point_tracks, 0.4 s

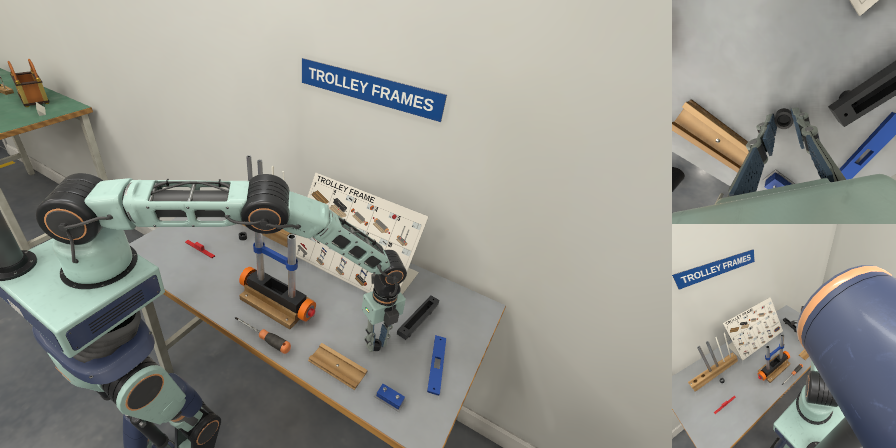R 115 330 1161, -5 80 60, 90 -22 38, 29. Base. Camera 974, 6 -80 -60
0: (380.9, 311.6, 1.090)
1: (368.3, 343.3, 1.152)
2: (383.2, 337.5, 1.171)
base: (0.000, 0.000, 0.000)

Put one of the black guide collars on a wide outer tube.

0: (380.8, 307.5, 1.082)
1: (370.0, 338.9, 1.146)
2: (381.3, 334.5, 1.160)
